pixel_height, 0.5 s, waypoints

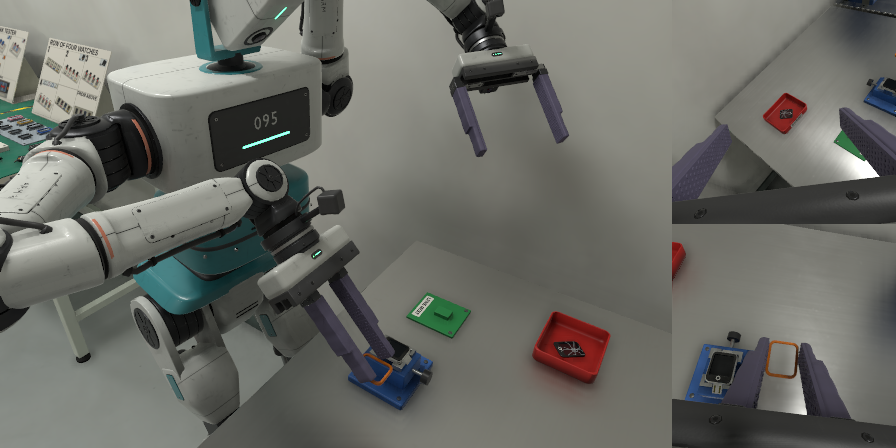R 51 453 416, 56 72 -40, -58 0 -81, 35. L 301 277 720, 21 63 -75, -98 11 -18, 128. Base. Camera 556, 0 52 85, 100 -1 0

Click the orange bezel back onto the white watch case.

R394327095500501500465 L520139279 B500500500
